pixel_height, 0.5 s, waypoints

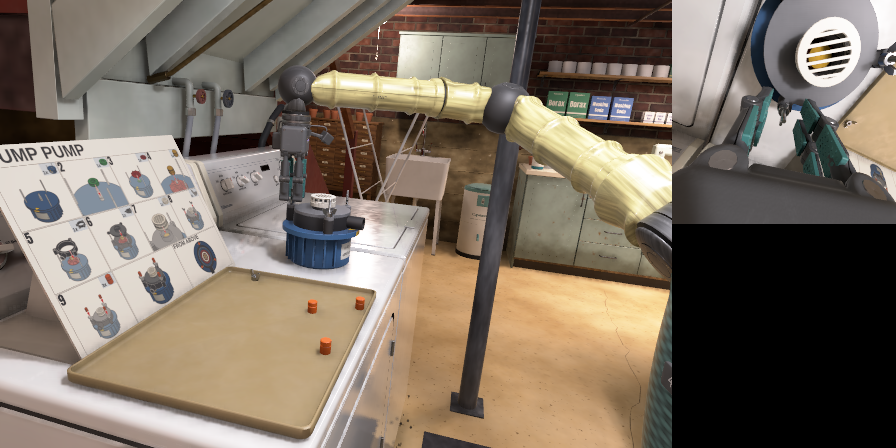R -86 190 1050, 0 100 1, -5 1 -100, 39. Camera 342, 2 24 97, 100 -7 0

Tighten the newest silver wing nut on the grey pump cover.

R291190153500500500461
